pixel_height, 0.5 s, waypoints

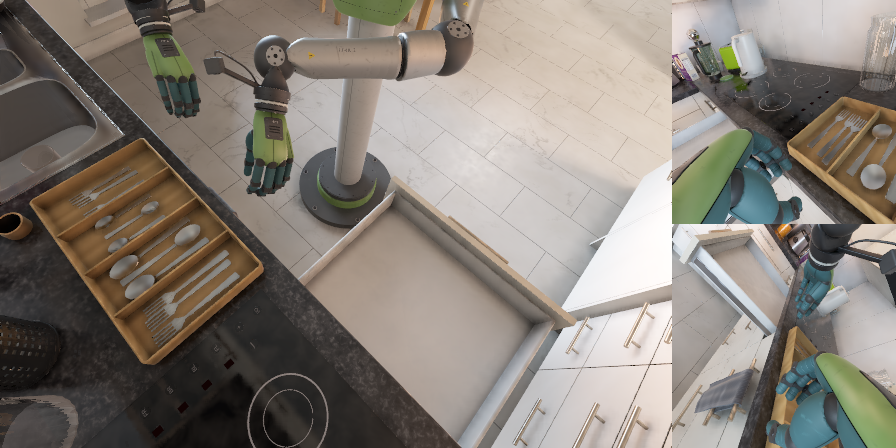R -306 542 556, -16 96 -24, 62 -10 -78, 32, tips 15 24 124, 22 70 126, 4 71 125, -12 71 121, -28 73 109. L -137 535 358, -39 89 -21, -34 7 94, 32, tips 15 -23 124, 21 -70 125, 4 -70 125, -13 -70 122, -28 -73 109. Camera 801, 5 90 44, 100 -6 0

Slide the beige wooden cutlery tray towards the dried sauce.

R184103262500500500501t500500500i500500500m500501500r500500500l499501499 L250178268501500500501t500500500i501500501m500500500r500500500l500500500
